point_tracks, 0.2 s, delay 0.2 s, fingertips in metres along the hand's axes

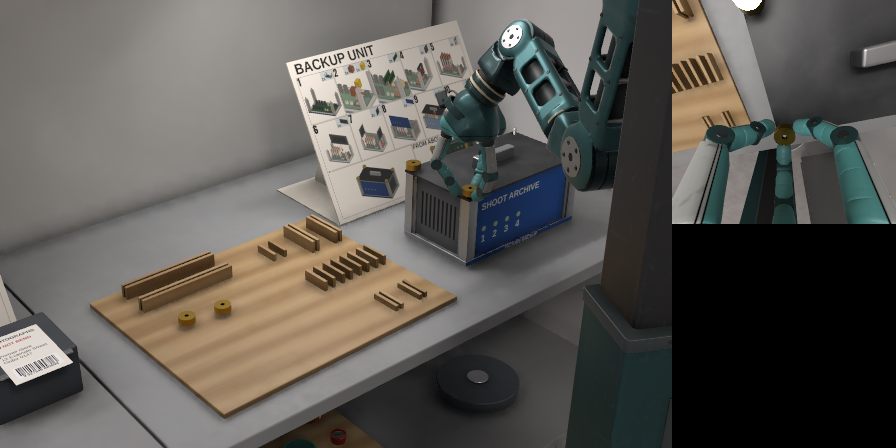R 212 -58 1566, 1 88 47, 100 2 -6, 25, tips 0 -21 152, 19 11 152, -17 10 152. Base. Camera 816, -1 -89 -46
0: (472.8, 115.9, 1.510)
1: (454.6, 186.4, 1.567)
2: (483.3, 186.8, 1.565)
3 thumb: (0.000, -0.021, 0.152)
4 index: (0.019, 0.011, 0.152)
5 middle: (-0.017, 0.010, 0.152)
base: (0.000, 0.000, 0.000)

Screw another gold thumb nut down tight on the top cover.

0: (473.1, 115.2, 1.511)
1: (461.1, 185.0, 1.570)
2: (476.6, 187.2, 1.562)
3 thumb: (0.000, -0.008, 0.146)
4 index: (0.001, 0.000, 0.142)
5 middle: (-0.001, 0.001, 0.142)
